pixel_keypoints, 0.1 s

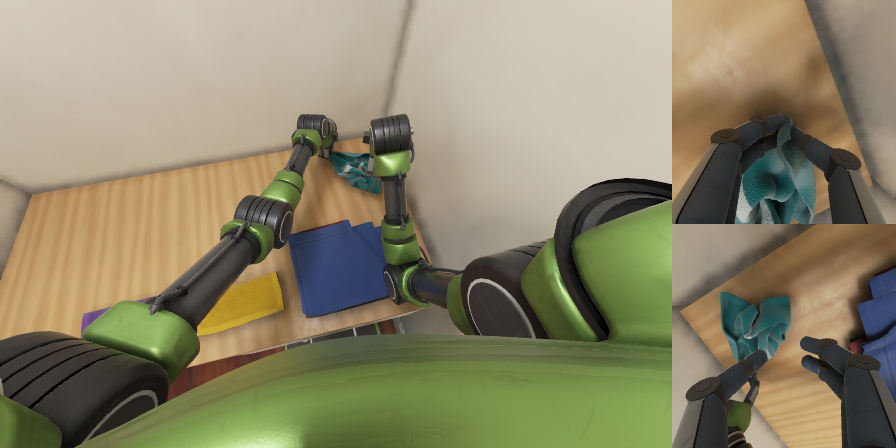R 112 -183 743, -4 31 95, -12 94 -31, 36, tips 0 -27 145, 12 26 147, -12 26 147. L -28 -272 941, 5 32 95, 38 -88 27, 0, tips 0 7 143, 12 -7 145, -12 -8 145. Base. Head -12 64. Camera 1582, 0 -44 -90

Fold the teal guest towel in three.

R543371510535399506534418510t500500500i500500500m500501500 L487362498491391498489398498t500476485i500519491m500521490 B500500500
